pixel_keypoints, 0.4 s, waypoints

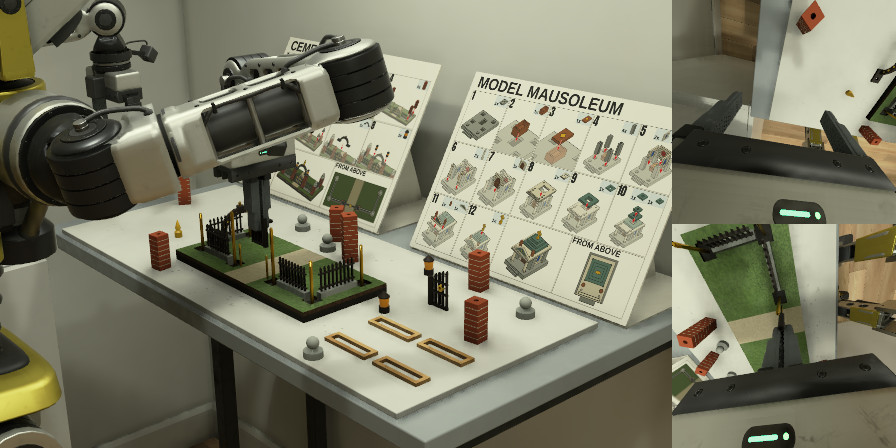R -111 -5 1545, 3 94 33, -78 23 -59, 3. L -374 -149 1860, 3 94 33, 63 24 -74, 110. Base. Camera 618, -3 -94 -33

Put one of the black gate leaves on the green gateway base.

R417384502427502502417506503 L277268500 B500500500
